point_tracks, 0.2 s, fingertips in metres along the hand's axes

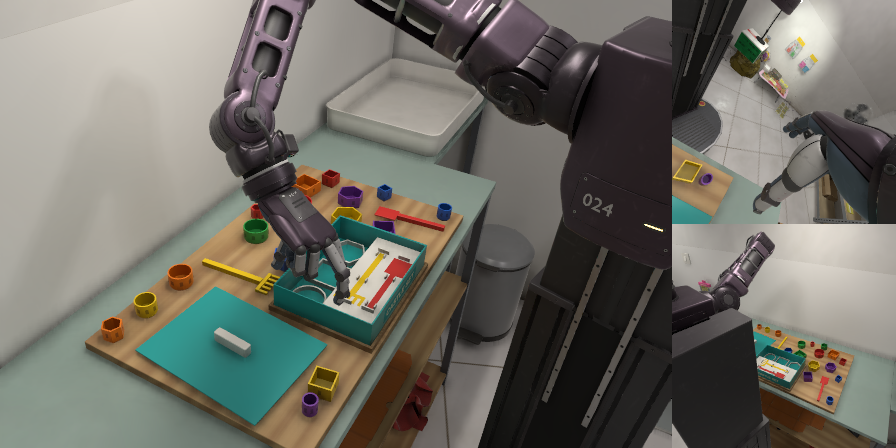R -34 66 715, -7 87 49, 82 33 -47, 81, tips 13 -11 103, 20 89 104, 5 90 105, -8 33 56, -18 32 51. Base. Camera 773, 5 -81 -58
0: (312.5, 189.3, 0.655)
1: (276.2, 261.6, 0.738)
2: (341.1, 292.5, 0.691)
3 thumb: (0.013, -0.011, 0.103)
4 index: (0.020, 0.089, 0.104)
5 middle: (0.005, 0.090, 0.105)
6 ring: (-0.008, 0.033, 0.056)
7 little: (-0.018, 0.032, 0.051)
base: (0.000, 0.000, 0.000)

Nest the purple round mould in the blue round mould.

0: (314.4, 190.3, 0.661)
1: (278.2, 258.3, 0.748)
2: (346.6, 286.1, 0.710)
3 thumb: (0.013, -0.010, 0.103)
6 ring: (-0.009, 0.034, 0.055)
7 little: (-0.017, 0.032, 0.051)
